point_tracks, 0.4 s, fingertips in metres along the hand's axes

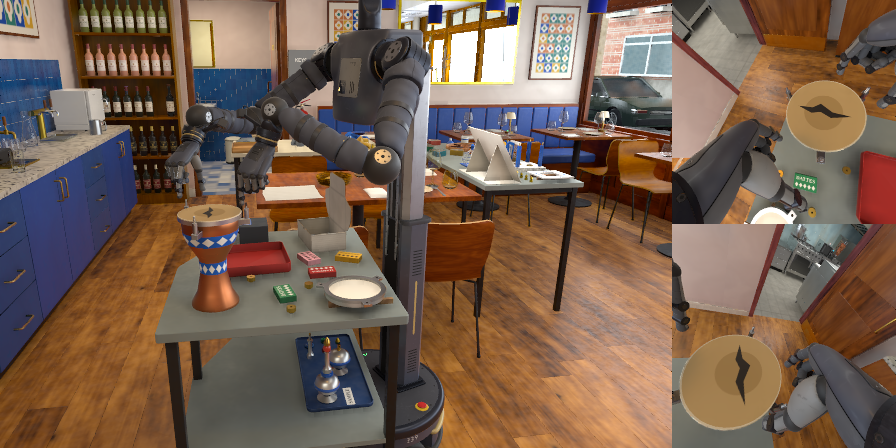R -408 -95 1446, 13 96 23, -44 26 -86, 54, tips 15 0 125, 15 94 126, 6 44 75, -10 40 66, -21 39 60. L -222 -90 1392, 1 74 67, 53 -58 62, 62, tips 15 6 125, 15 -99 126, 6 -44 74, -10 -40 66, -22 -39 60. Base. Camera 666, 0 -95 -30
0: (181.6, 146.4, 1.418)
1: (198.7, 186.4, 1.478)
2: (180.7, 191.8, 1.414)
3 thumb: (0.015, 0.000, 0.125)
4 index: (0.015, 0.094, 0.126)
5 middle: (0.006, 0.044, 0.075)
6 ring: (-0.010, 0.040, 0.066)
7 little: (-0.021, 0.039, 0.060)
10: (247.4, 152.9, 1.311)
11: (262.4, 181.8, 1.418)
12: (243.2, 198.0, 1.367)
13 thumb: (0.015, 0.006, 0.125)
14 index: (0.015, -0.099, 0.126)
15 middle: (0.006, -0.044, 0.074)
16 ring: (-0.010, -0.040, 0.066)
17 little: (-0.022, -0.039, 0.060)
base: (0.000, 0.000, 0.000)

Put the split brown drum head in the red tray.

0: (174.3, 146.1, 1.419)
1: (192.1, 186.1, 1.477)
2: (173.2, 191.5, 1.414)
3 thumb: (0.015, -0.001, 0.125)
4 index: (0.015, 0.094, 0.125)
6 ring: (-0.010, 0.040, 0.067)
10: (243.3, 149.6, 1.308)
11: (257.7, 178.4, 1.416)
12: (239.0, 194.8, 1.364)
13 thumb: (0.015, 0.005, 0.125)
14 index: (0.015, -0.098, 0.125)
17 little: (-0.021, -0.039, 0.059)
